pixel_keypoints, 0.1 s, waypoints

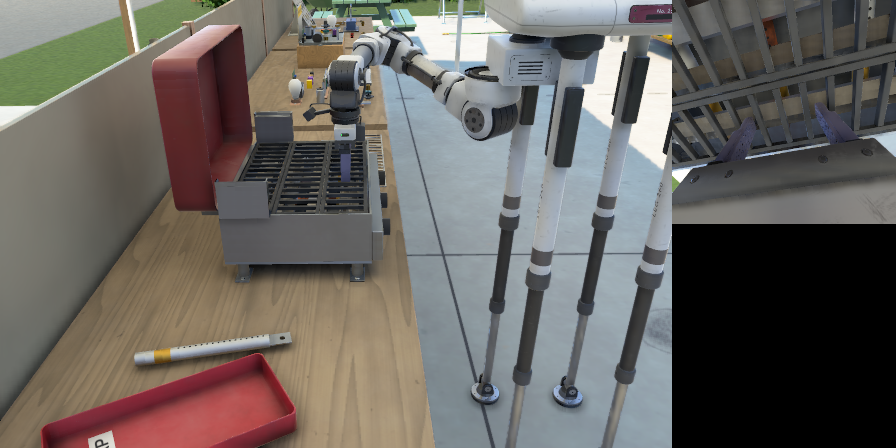R 24 -128 1365, 2 89 46, 4 -46 89, 83. Base. Camera 674, -3 -89 -45

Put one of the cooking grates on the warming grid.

R508346501509431500509408500 B500499500
